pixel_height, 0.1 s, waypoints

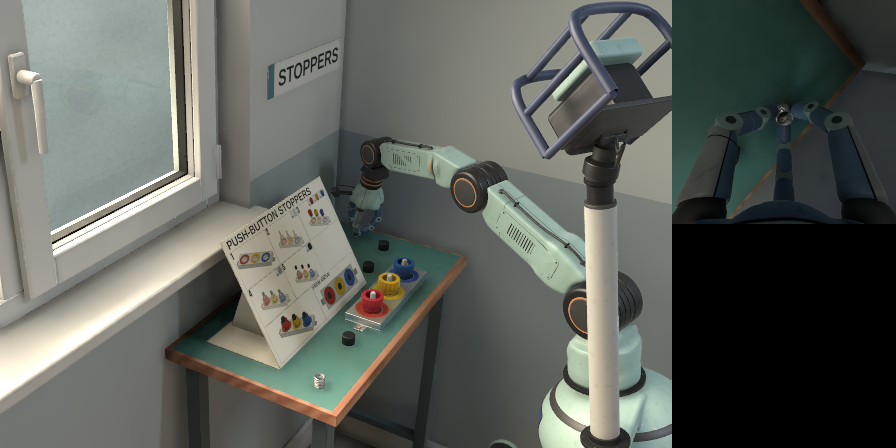R 115 969 1936, -14 97 18, 36 -12 92, 19, tips 0 -16 147, 16 9 148, -15 9 148. Base. Camera 997, 2 44 90, 100 -5 0

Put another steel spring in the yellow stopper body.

R358227028500499500484t500506496i490494494m509494494 B500500500
